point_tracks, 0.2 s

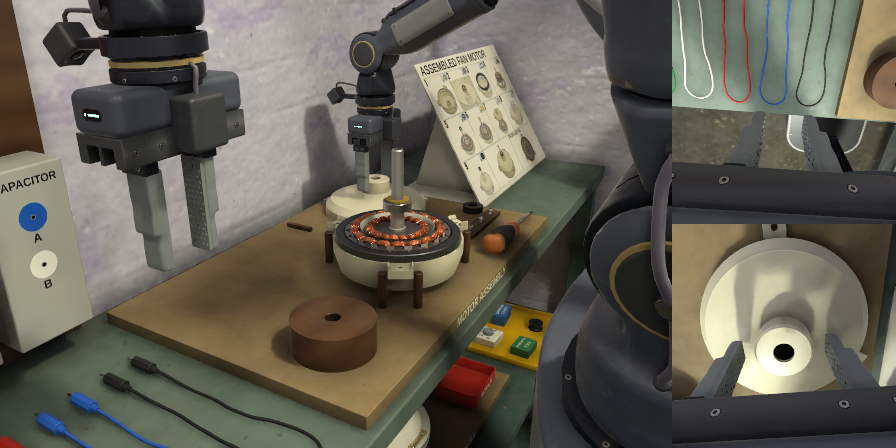R 72 -84 1100, 3 93 37, 55 -32 77, 74. L -116 14 454, 3 93 36, 56 -32 77, 34. Base. Camera 405, -3 -93 -37
0: (374.1, 111.8, 1.056)
1: (360.9, 184.3, 1.063)
2: (386.9, 170.8, 1.136)
10: (159.1, 79.7, 0.410)
11: (207.0, 229.8, 0.475)
12: (153.4, 254.2, 0.433)
base: (0.000, 0.000, 0.000)

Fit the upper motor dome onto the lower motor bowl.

0: (374.1, 111.5, 1.055)
1: (366.6, 181.0, 1.079)
2: (381.6, 173.2, 1.120)
10: (158.8, 79.9, 0.410)
11: (206.8, 229.9, 0.474)
12: (153.2, 254.4, 0.433)
